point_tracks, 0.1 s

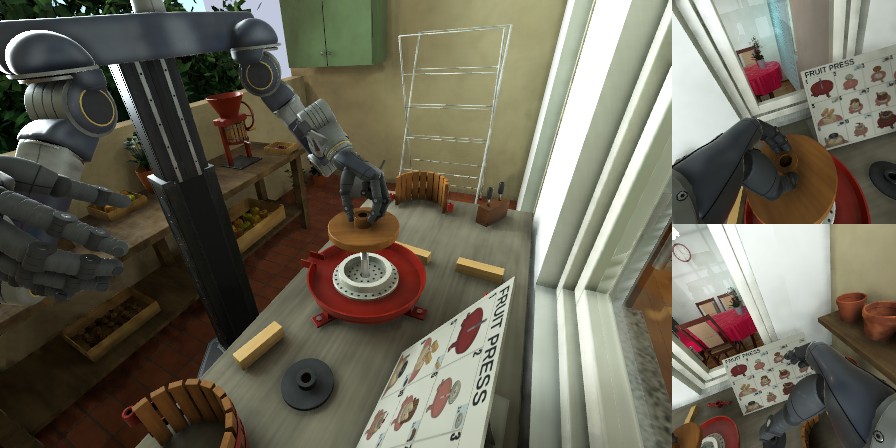R -212 -1 300, 74 29 60, 47 43 -78, 96, tips 15 -12 123, 21 106 124, 4 106 125, -13 107 122, -28 104 102. L 55 -18 648, 2 99 12, -89 -4 46, 30, tips 15 -23 124, 24 -68 125, 6 -69 125, -10 -43 56, -22 -42 51. Base. Camera 563, -8 -85 -53
0: (-80.7, 173.8, 0.228)
1: (117.4, 199.5, 0.345)
2: (107.1, 252.0, 0.255)
3: (0.015, -0.012, 0.123)
4: (0.021, 0.106, 0.124)
5: (0.004, 0.106, 0.125)
6: (-0.013, 0.107, 0.122)
7: (-0.028, 0.104, 0.102)
10: (361.4, 155.3, 0.633)
11: (350.9, 214.2, 0.659)
12: (373.3, 214.9, 0.636)
13: (0.015, -0.023, 0.124)
14: (0.024, -0.068, 0.125)
15: (0.006, -0.069, 0.125)
16: (-0.010, -0.043, 0.056)
17: (-0.022, -0.042, 0.051)
base: (0.000, 0.000, 0.000)

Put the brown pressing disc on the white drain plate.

0: (-80.6, 173.5, 0.228)
1: (117.4, 199.4, 0.345)
2: (107.0, 251.7, 0.255)
10: (361.7, 165.2, 0.645)
11: (354.5, 222.8, 0.668)
12: (370.0, 223.5, 0.651)
13: (0.017, -0.043, 0.118)
14: (0.023, -0.059, 0.123)
15: (0.006, -0.059, 0.122)
16: (-0.011, -0.042, 0.056)
